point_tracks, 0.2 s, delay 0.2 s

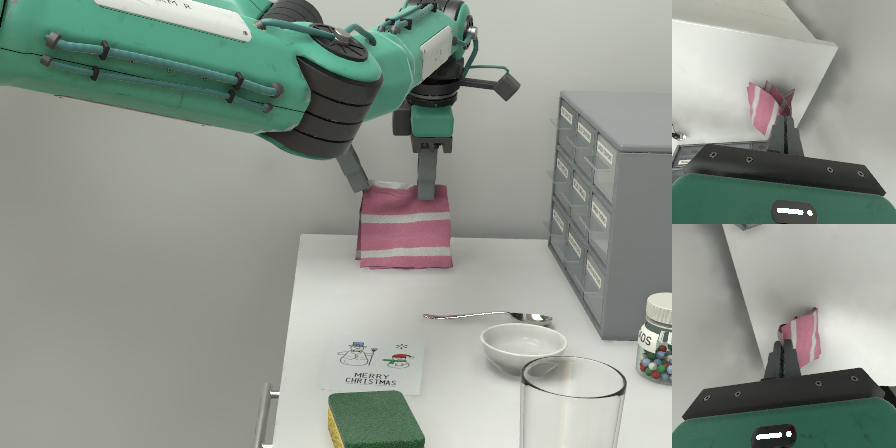R 113 -46 1409, -1 88 47, 0 47 -88, 3. L 27 -56 1407, 41 79 45, -2 -49 87, 2. Camera 440, 2 -96 -28
0: (429.6, 97.8, 1.352)
1: (424.2, 182.7, 1.419)
2: (425.5, 190.9, 1.398)
10: (317.3, 97.6, 1.353)
11: (356.5, 174.3, 1.417)
12: (357.1, 182.2, 1.398)

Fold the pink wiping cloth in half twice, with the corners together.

0: (429.1, 116.8, 1.364)
1: (423.4, 194.5, 1.441)
2: (424.4, 203.3, 1.425)
10: (317.1, 117.6, 1.368)
11: (355.8, 186.4, 1.442)
12: (356.4, 197.1, 1.422)
